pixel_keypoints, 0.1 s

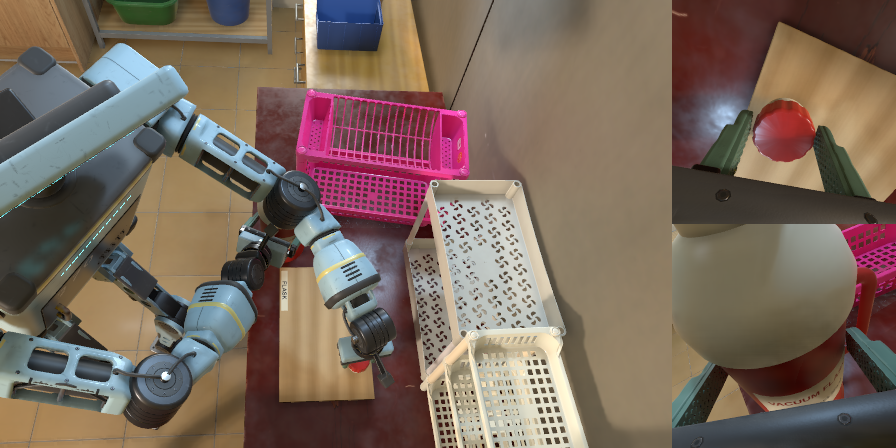R -141 5 1249, 27 -50 82, 93 35 -9, 107. L 53 314 1174, -9 51 85, -97 14 -19, 56. Base. Camera 1211, 9 -52 -85

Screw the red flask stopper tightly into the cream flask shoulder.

R423541499420489499464514500 L529677500516703504529698496 B500500500
